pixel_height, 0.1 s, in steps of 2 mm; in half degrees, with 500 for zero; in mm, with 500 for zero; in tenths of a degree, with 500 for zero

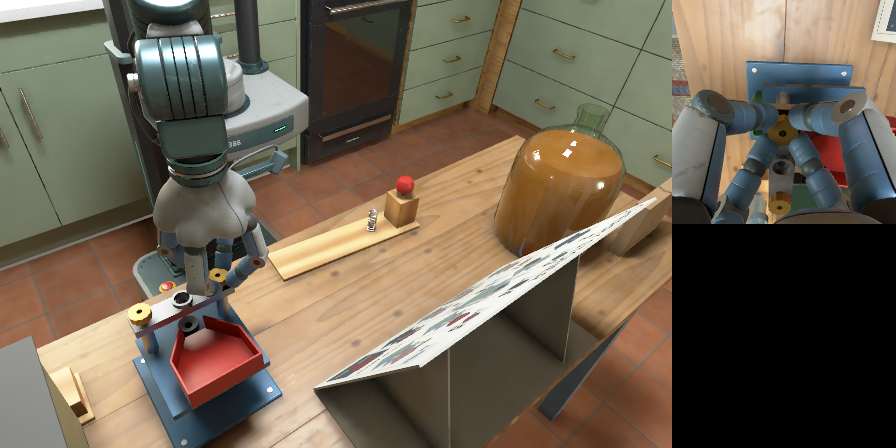R -127 449 403, 0 100 0, -11 0 -99, 19, tips 0 -20 156, 19 0 156, 0 19 156, -20 0 156. Base. Camera 1354, 3 66 75, 100 -5 0

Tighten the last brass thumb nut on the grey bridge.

R216272453500558500485t500517491i474499484m500476486r527499484 B500500500
